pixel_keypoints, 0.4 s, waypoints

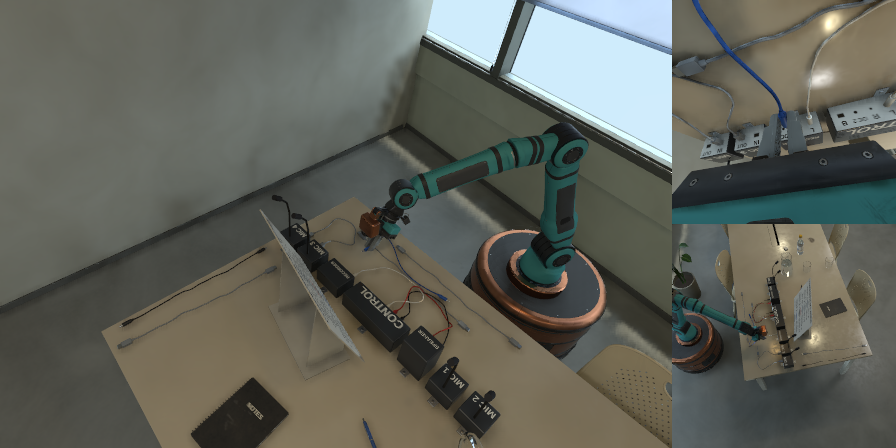R 121 78 1484, -46 80 39, 58 60 -54, 10. Base. Camera 1929, 7 -70 -71

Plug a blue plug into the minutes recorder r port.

R534516499516554495520559499 B500500500
